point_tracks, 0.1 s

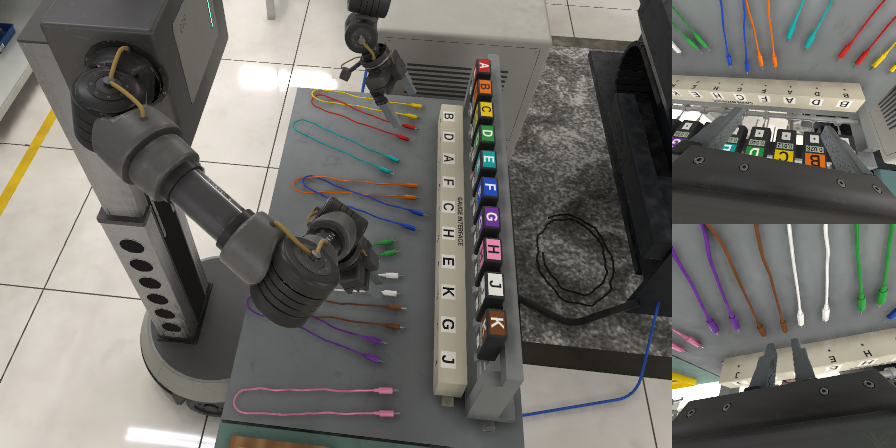R 87 134 1254, 49 56 66, 9 -79 60, 22. L 159 -279 1386, 50 65 56, 35 -75 56, 110. Base. Camera 1178, 1 -59 -81
0: (348.7, 256.2, 1.174)
1: (375.1, 294.2, 1.241)
2: (376.2, 277.4, 1.266)
10: (378.9, 63.7, 1.319)
11: (410.2, 87.6, 1.423)
12: (394.3, 122.9, 1.350)
base: (0.000, 0.000, 0.000)

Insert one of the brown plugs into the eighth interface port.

0: (348.8, 256.0, 1.174)
1: (375.1, 294.1, 1.241)
2: (376.3, 277.4, 1.266)
10: (379.0, 63.6, 1.319)
11: (410.3, 87.5, 1.422)
12: (394.5, 122.9, 1.350)
